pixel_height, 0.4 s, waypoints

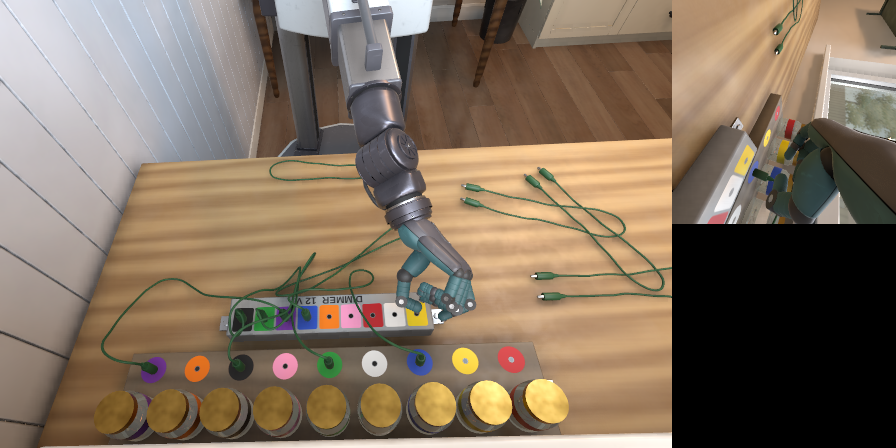R 101 504 176, -29 53 -80, 93 -3 -36, 7, tips 17 29 104, 18 66 105, 6 36 86, -8 31 78, -18 32 70. Base. Camera 582, -4 83 56, 100 5 0

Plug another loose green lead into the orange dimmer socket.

R414284074536520471499t500500500i500500500m500500500r500500500l500500501 B500500500
